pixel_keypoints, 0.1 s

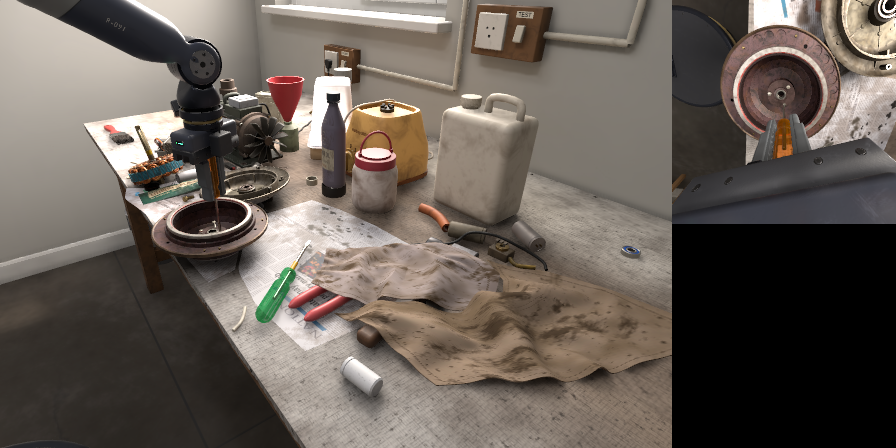R -221 -60 788, 0 87 49, 49 -43 76, 19. Base. Camera 461, 0 -87 -49

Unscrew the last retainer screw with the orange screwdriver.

R368353501372451514383448488 B500500500
